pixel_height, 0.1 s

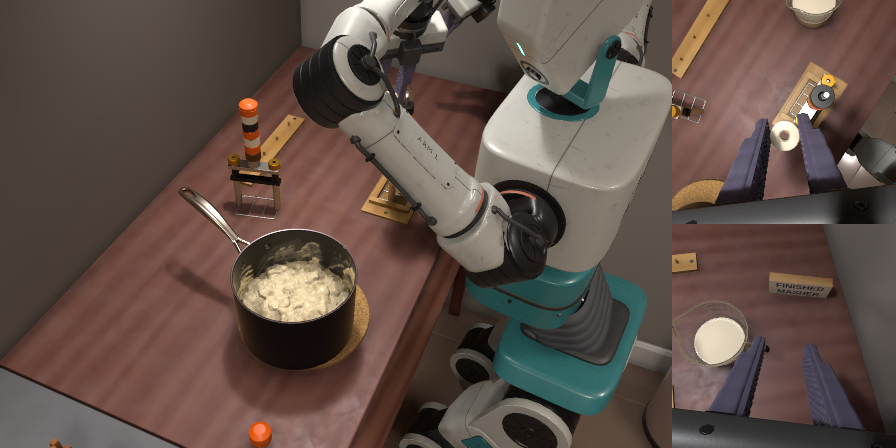R 216 730 1331, -41 83 38, 67 0 74, 40. L 96 669 1023, -9 95 29, 96 1 28, 29. Base. Camera 941, 0 69 72, 100 0 0

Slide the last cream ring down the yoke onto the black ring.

R434037212500500500500 L403083278501500500471 B500500500
